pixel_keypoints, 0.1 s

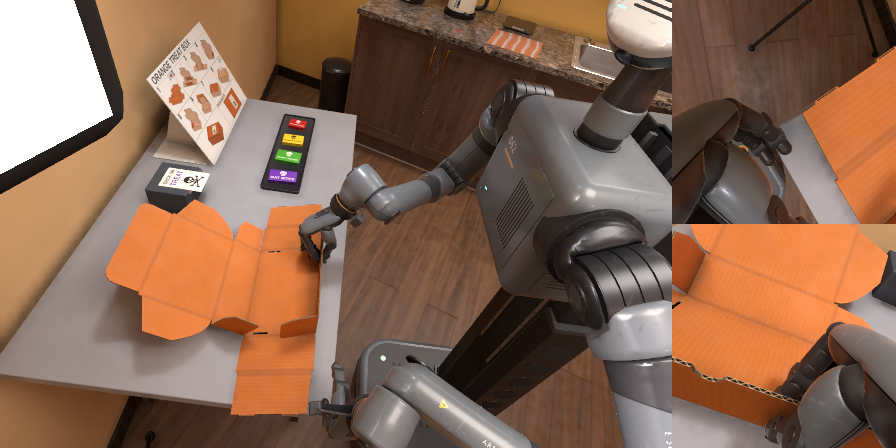R -48 82 926, -2 87 50, -99 -9 12, 0, tips 15 29 122, 23 41 121, 6 45 123, -13 48 121. L -5 309 726, -20 -31 93, 13 -95 -29, 64, tips 16 -7 124, 27 -87 125, 6 -87 124, -16 -87 121. Base. Camera 804, 12 -68 -73

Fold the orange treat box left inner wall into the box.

R479484500t504531488i499484490m500493496r500497499 L498824512488720511484770509t500500500i500499500m500500500r500500500 B500500500
